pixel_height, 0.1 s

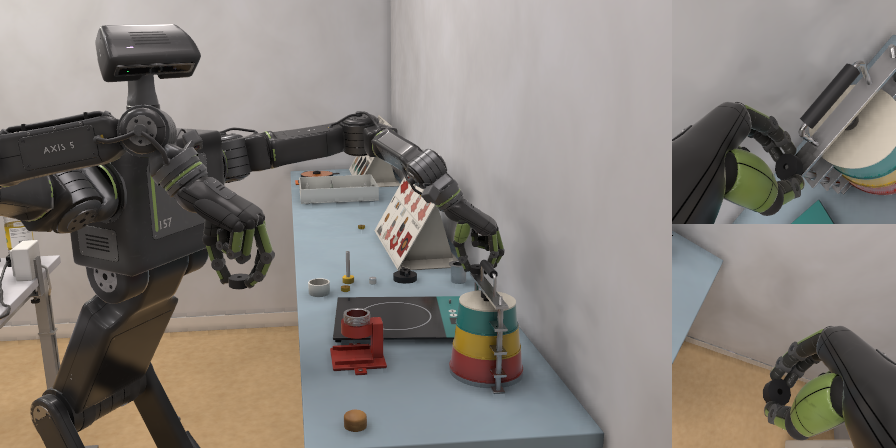R -138 313 922, 1 100 -1, 98 -1 -19, 21, tips 16 27 124, 25 63 126, 6 64 126, -11 43 56, -22 42 51. L 274 470 1399, 0 100 2, -97 0 24, 21, tips 17 -29 124, 24 -65 125, 6 -66 125, -9 -40 61, -21 -39 55. Base. Camera 664, -1 26 97, 100 3 0

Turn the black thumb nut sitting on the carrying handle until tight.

R239274350500500500485t502518495i498489497m500491497r501499500l500500500 L476265194500538500487t500500500i500499500m500499500r500500501l500500501
